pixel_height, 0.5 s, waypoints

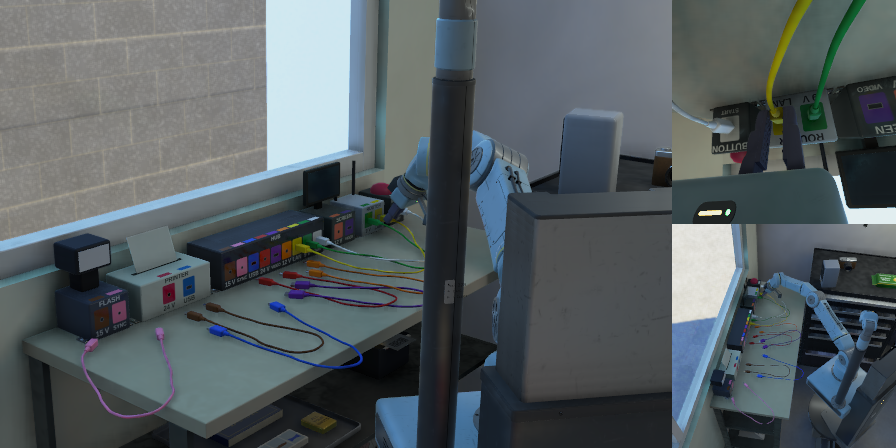R 133 608 2035, -44 82 36, -62 1 -79, 14. Base. Camera 651, 0 29 96, 100 -1 0

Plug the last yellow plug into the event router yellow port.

R383216043500500500486
